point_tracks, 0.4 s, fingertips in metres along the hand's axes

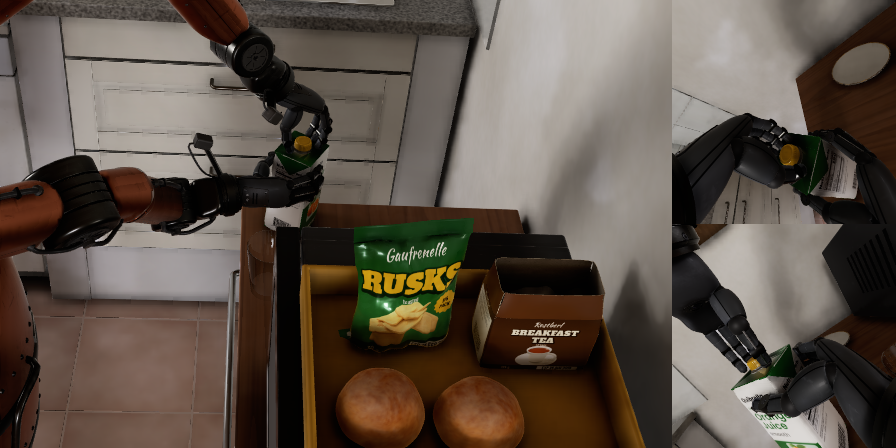R -59 -94 1555, 50 -51 70, 86 37 -34, 58, tips 17 3 105, 17 74 105, 3 73 105, -9 73 102. L -50 -124 1536, -10 75 66, -88 25 -41, 34, tips 13 -17 105, 20 -62 105, 3 -64 105, -11 -62 103. Camera 2019, 9 -73 -68
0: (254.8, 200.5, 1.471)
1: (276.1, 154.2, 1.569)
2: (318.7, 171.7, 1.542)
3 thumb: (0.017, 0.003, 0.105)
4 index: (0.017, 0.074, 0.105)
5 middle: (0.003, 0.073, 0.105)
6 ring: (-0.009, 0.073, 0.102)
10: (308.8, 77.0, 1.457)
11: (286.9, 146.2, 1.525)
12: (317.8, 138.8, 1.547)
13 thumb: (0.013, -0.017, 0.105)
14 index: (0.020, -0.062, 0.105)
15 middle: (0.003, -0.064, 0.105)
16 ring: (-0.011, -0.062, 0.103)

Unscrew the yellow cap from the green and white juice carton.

0: (255.1, 202.5, 1.473)
1: (280.2, 158.0, 1.569)
2: (314.7, 172.3, 1.547)
3 thumb: (0.016, 0.052, 0.090)
4 index: (0.016, 0.049, 0.101)
5 middle: (0.003, 0.060, 0.102)
6 ring: (-0.009, 0.068, 0.102)
10: (308.1, 76.6, 1.460)
11: (286.4, 145.7, 1.528)
12: (316.7, 138.4, 1.550)
13 thumb: (0.013, -0.017, 0.104)
14 index: (0.018, -0.062, 0.105)
15 middle: (0.003, -0.062, 0.105)
